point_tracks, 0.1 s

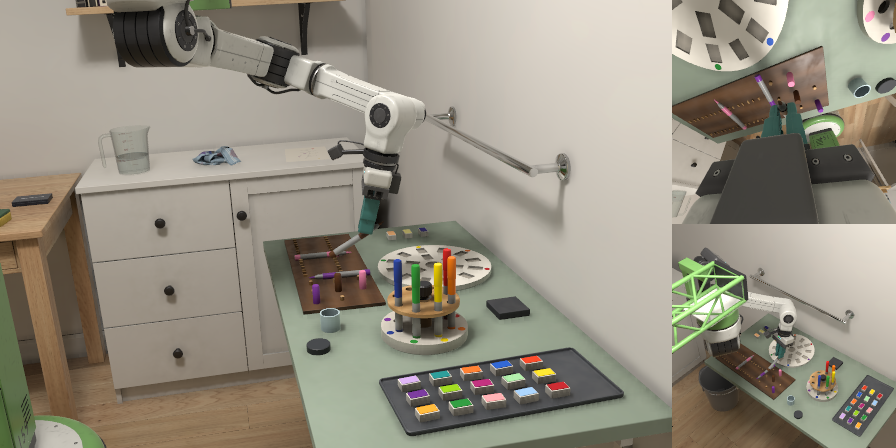R 60 3 1367, -18 93 32, -2 32 -95, 11. Base. Camera 1334, -5 -95 -32
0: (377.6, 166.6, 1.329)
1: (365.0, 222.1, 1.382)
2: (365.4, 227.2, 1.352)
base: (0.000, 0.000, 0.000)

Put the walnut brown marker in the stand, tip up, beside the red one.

0: (374.2, 159.7, 1.285)
1: (378.4, 219.4, 1.331)
2: (377.8, 222.7, 1.312)
